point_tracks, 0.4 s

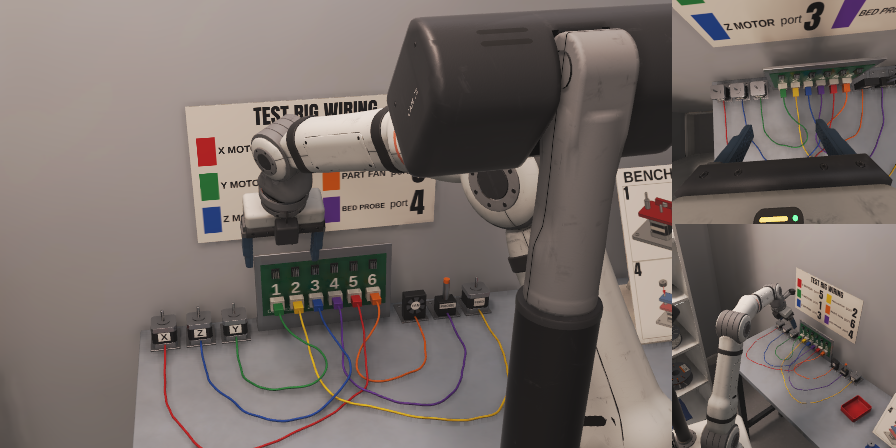R -82 47 1160, -7 65 75, 98 -9 17, 89. Camera 1597, -1 -90 -43
0: (282.6, 200.4, 1.070)
1: (245.0, 257.4, 1.151)
2: (316.5, 250.4, 1.169)

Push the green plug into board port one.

0: (282.5, 194.0, 1.057)
1: (237.8, 253.0, 1.136)
2: (323.7, 244.5, 1.158)
